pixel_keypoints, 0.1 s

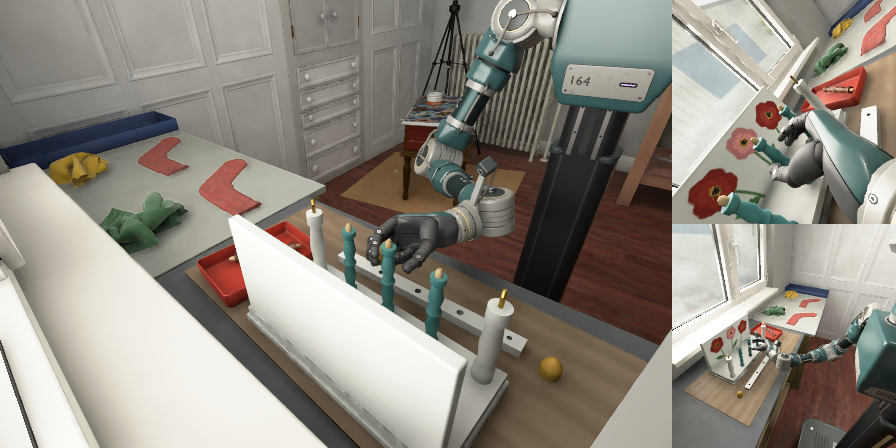R 86 54 540, -51 58 -64, -85 -24 46, 37, tips 15 21 125, 24 73 126, 6 73 125, -10 40 66, -21 39 59. Base. Camera 484, -5 -83 -55

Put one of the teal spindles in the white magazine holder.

R589459510576527516549516505t500506500i500492500m500495500r500500500l500500500
